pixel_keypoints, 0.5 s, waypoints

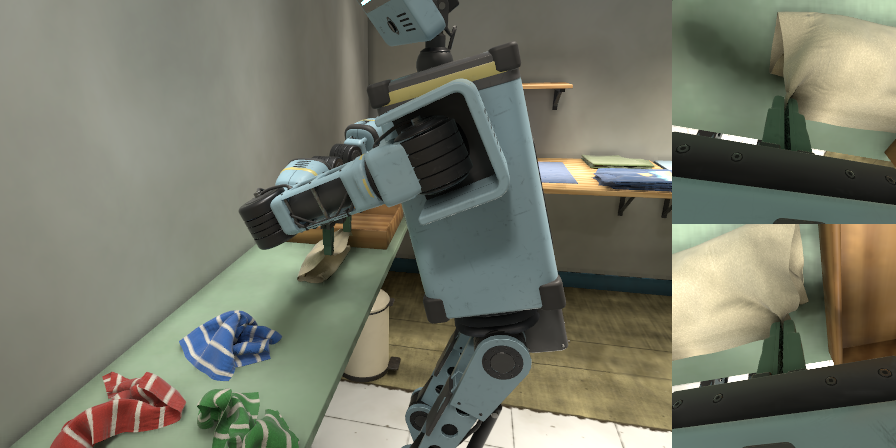R 33 9 1401, 3 95 32, 28 -31 91, 2. L -18 66 1238, 3 95 32, 29 -31 91, 3. Base. Camera 548, -3 -95 -32

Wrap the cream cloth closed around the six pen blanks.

R518470506518531503520525509 L501500508504561511501568505 B500500500
